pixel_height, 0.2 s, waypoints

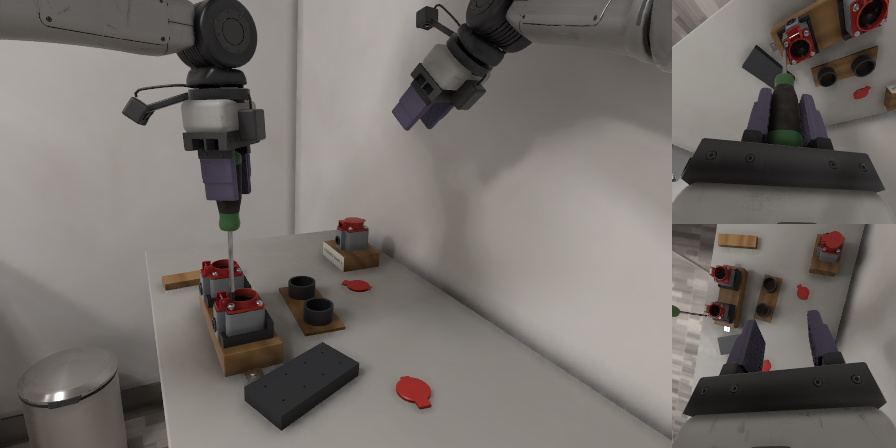R 122 26 642, -48 74 47, 70 0 72, 50. L -128 117 509, 7 100 -2, 19 1 98, 29. Base. Camera 372, 1 30 95, 100 -4 0

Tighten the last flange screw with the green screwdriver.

R415114346 L228186255501474500471 B500500500
